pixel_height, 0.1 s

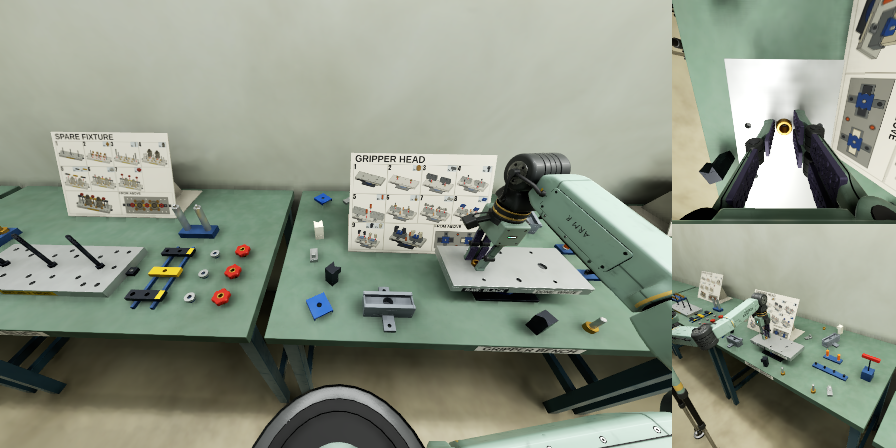R 362 442 371, 0 100 0, 3 0 100, 23. Base. Head 1 41. Camera 537, 0 65 76, 100 0 0

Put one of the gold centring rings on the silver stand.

R477259095500500500506 B500500500
